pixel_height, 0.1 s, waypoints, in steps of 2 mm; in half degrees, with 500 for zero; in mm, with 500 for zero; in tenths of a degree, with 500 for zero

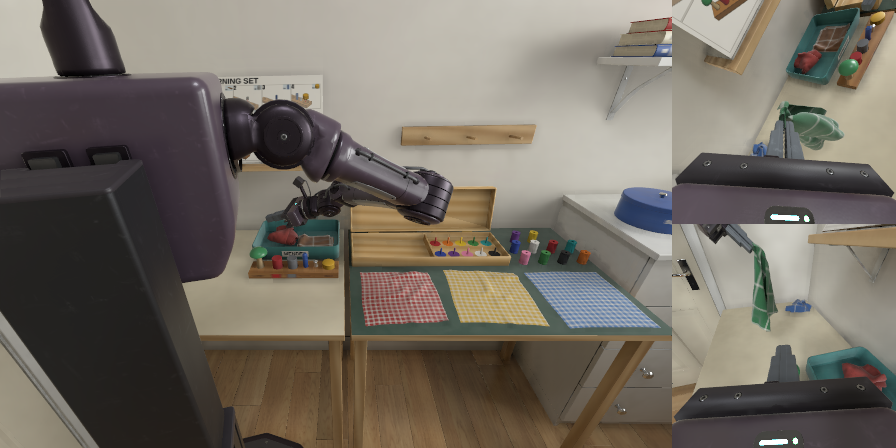R -217 449 869, -91 34 23, 22 -7 97, 0. L -547 344 853, 34 65 68, 37 58 -73, 2. Base. Camera 1482, -1 48 88, 100 2 0

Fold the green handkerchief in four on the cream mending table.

R270217517500500500500 L151184579508518507503 B500500500
